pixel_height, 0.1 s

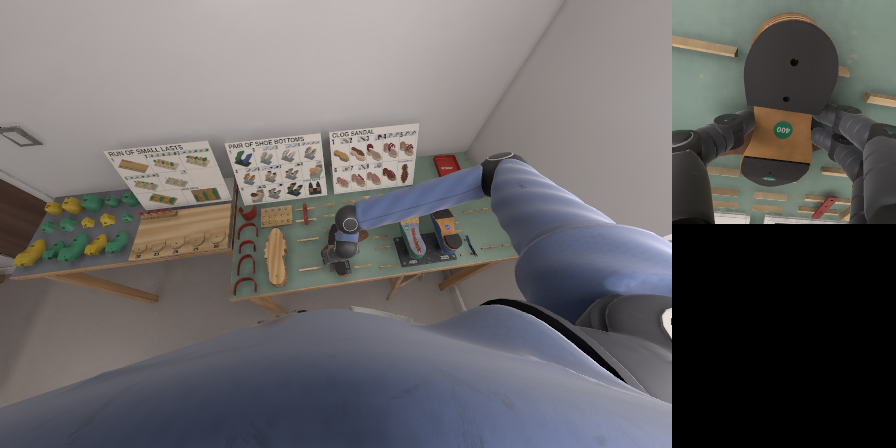R 12 917 356, -7 96 27, -97 0 -25, 57, tips 0 -40 176, 15 38 177, -15 40 178. Base. Camera 943, 0 87 49, 100 0 0

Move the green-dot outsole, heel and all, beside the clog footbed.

R338254025500500500506t500497500i500504500m500504500
